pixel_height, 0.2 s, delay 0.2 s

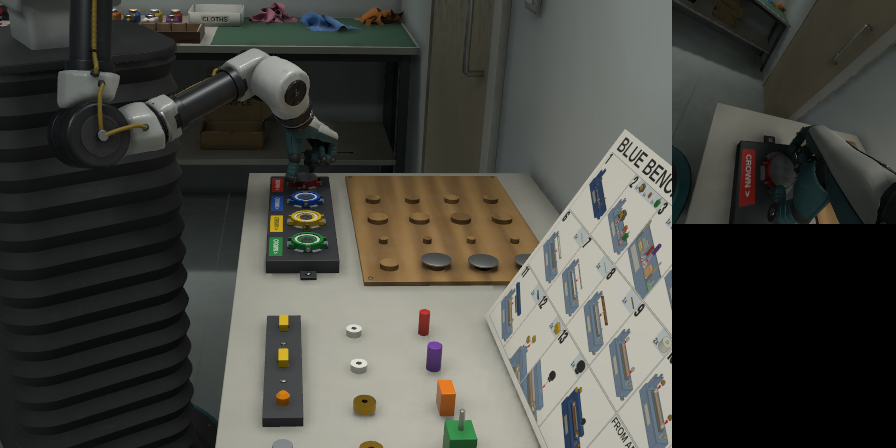R -46 525 1430, 0 100 0, 47 0 88, 27, tips 16 17 107, 16 76 108, 6 44 69, -10 41 61, -22 40 55. Base. Camera 551, 1 39 92, 100 -2 0

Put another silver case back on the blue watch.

R313175041500519500502t501498500i499501500m500500505r500499503l501499503 B500500500
